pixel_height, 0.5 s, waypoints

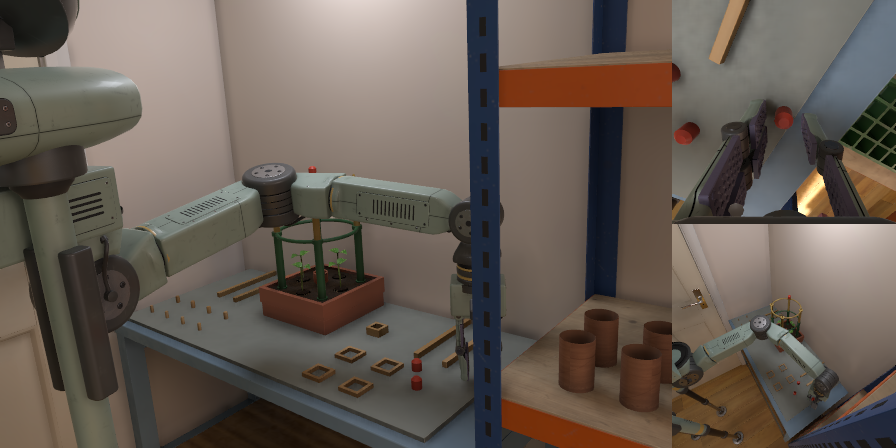R 196 498 942, 0 100 0, 98 0 -21, 32. Base. Camera 543, -2 25 97, 100 7 0

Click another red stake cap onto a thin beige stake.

R478372031499500501468 B500500500
